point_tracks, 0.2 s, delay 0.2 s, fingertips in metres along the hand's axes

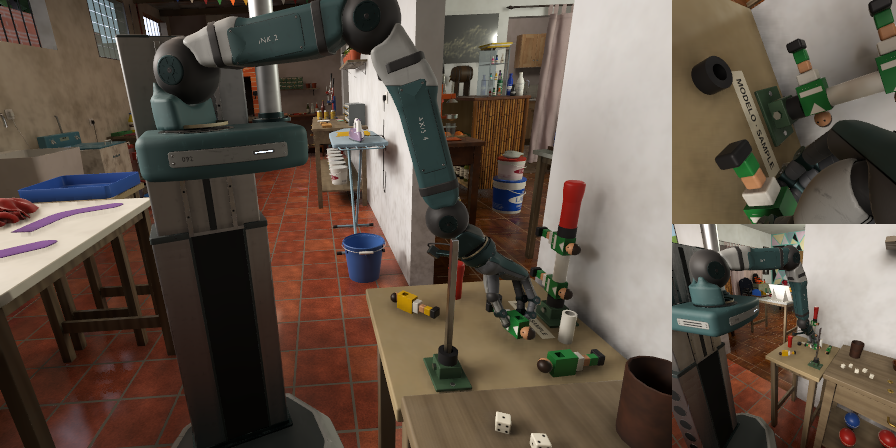R 337 180 722, 14 99 -5, 96 -13 24, 17, tips 15 31 124, 21 63 125, 4 63 125. Base. Camera 467, -4 -94 -33
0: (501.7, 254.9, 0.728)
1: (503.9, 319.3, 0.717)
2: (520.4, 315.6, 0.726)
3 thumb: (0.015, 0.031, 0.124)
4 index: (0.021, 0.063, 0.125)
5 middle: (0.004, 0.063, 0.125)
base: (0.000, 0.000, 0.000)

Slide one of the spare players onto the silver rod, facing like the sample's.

0: (495.0, 216.7, 0.688)
1: (500.1, 283.6, 0.679)
2: (510.8, 281.8, 0.684)
3 thumb: (0.016, 0.047, 0.119)
4 index: (0.020, 0.052, 0.121)
5 middle: (0.004, 0.057, 0.123)
